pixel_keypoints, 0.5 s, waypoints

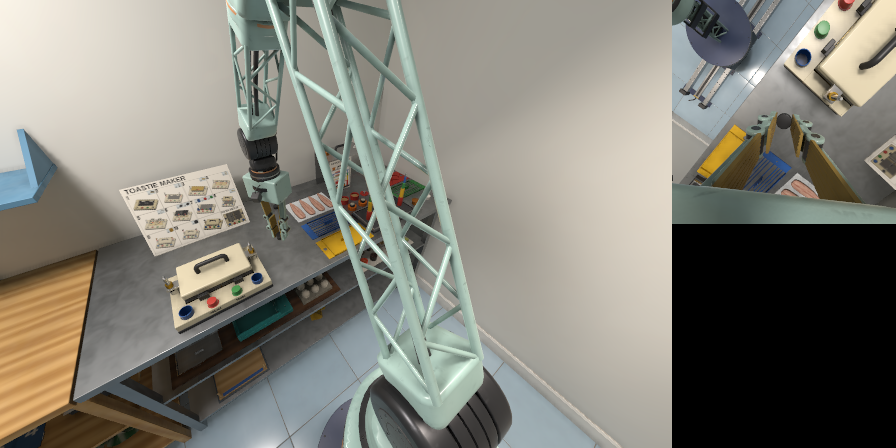R -211 30 839, 1 76 65, -92 -24 30, 28. Base. Camera 743, 0 -76 -64

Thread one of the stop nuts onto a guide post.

R407472489420510504411513475
